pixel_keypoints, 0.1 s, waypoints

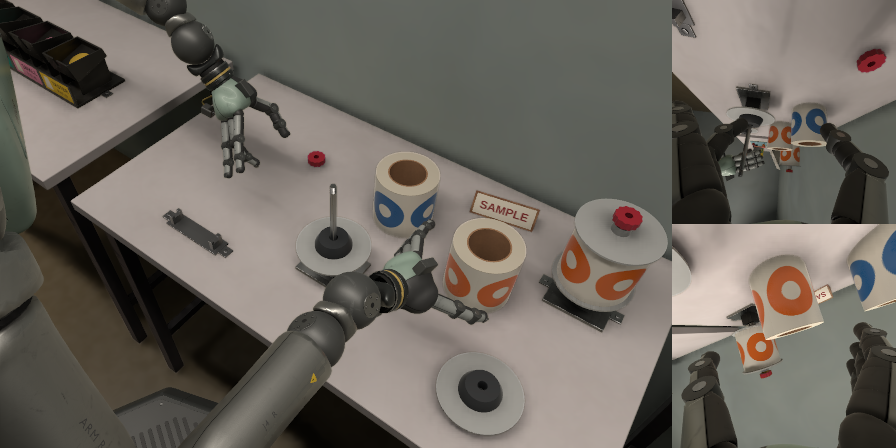R 184 79 903, 70 -10 71, -50 -77 39, 126, tips 0 -84 140, 23 82 142, 0 82 142, -23 82 142. L -135 -157 1108, 55 75 36, 50 -64 58, 85, tips 0 52 145, 23 -101 131, 0 -50 146, -23 -102 129. Base. Camera 1682, 0 -66 -75

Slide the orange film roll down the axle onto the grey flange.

R564580536640613518582525540t500500500i500500500m500500500r500500500 L394302504445355507414400504t500500500i500497498m500500500r500501501 B500500500
